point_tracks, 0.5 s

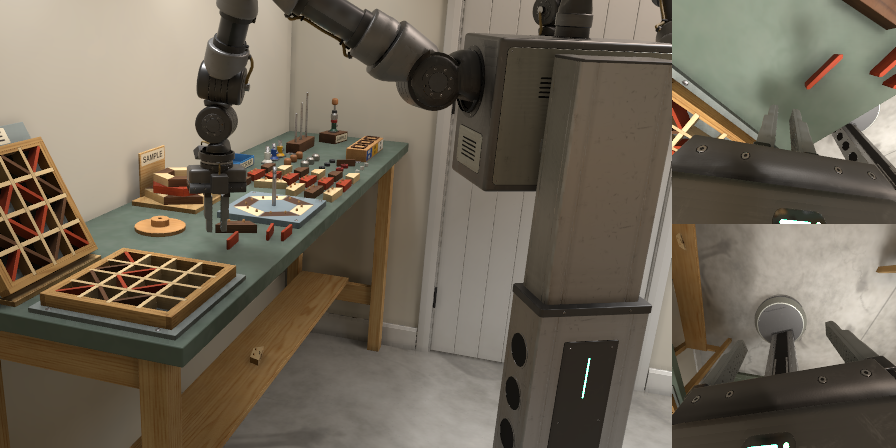R 488 -289 1644, -5 95 30, 98 -1 18, 110. L -241 3 1399, -6 95 30, 95 -4 31, 18. Base. Camera 505, 5 -95 -30
0: (547.9, 49.2, 1.608)
1: (515.2, 100.6, 1.632)
2: (566.1, 101.8, 1.656)
10: (215.7, 166.1, 1.363)
11: (224.7, 223.9, 1.405)
12: (205.9, 224.6, 1.393)
base: (0.000, 0.000, 0.000)

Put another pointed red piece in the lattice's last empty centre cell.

0: (548.0, 49.2, 1.608)
1: (515.3, 100.6, 1.632)
2: (566.2, 101.8, 1.656)
10: (231.3, 165.0, 1.431)
11: (239.5, 221.3, 1.464)
12: (222.4, 219.3, 1.471)
